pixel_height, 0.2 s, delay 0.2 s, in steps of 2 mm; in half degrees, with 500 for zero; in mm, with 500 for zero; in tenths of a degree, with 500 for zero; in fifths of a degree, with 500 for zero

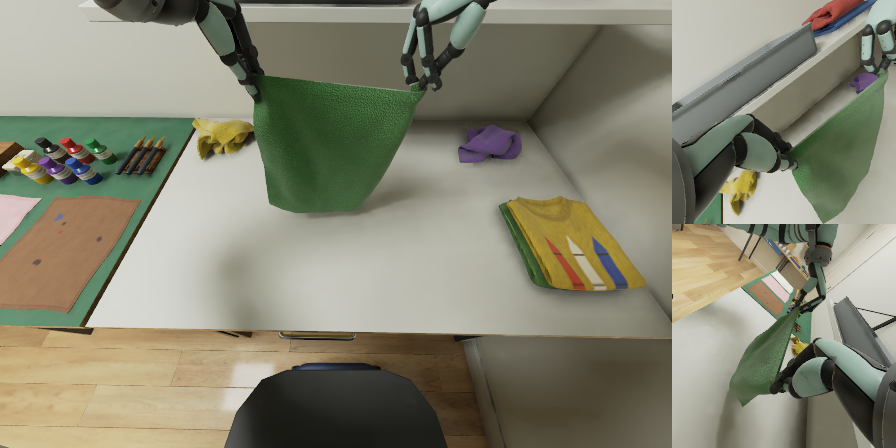R 113 145 299, 0 100 0, -98 0 21, 0, tips 7 43 101, 16 26 98, 3 48 107. L -102 145 299, 30 95 0, -18 5 -98, 0, tips 12 -34 106, 19 -43 106, 3 -42 106. Base. Head 0 41. Camera 1222, 0 85 53, 100 0 0

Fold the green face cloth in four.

R425083539500500500500t512532477i499490492m501479488 L254083539500500500500t504474489i497517493m501507496 B500500500 E500500
